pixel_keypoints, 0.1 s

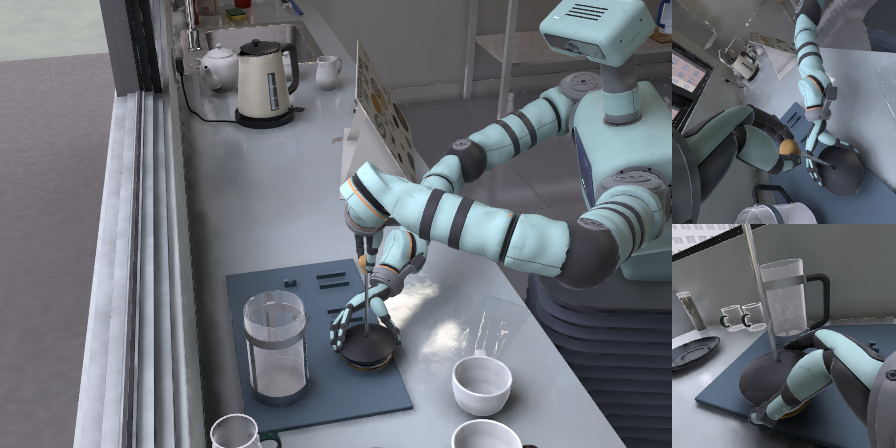R 54 208 1284, 10 90 -42, -98 3 -17, 81, tips 14 -13 101, 18 88 104, 4 90 105. L 52 58 1195, 2 85 52, 15 51 -84, 19, tips 12 -24 104, 20 -54 105, 5 -56 105. Base. Camera 889, -2 -85 -52

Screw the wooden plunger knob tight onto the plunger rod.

R522582500557675500503681501t498504501i498496501m501494501 L531456500533561502528543498t500501500i500499500m500499500 B500500500
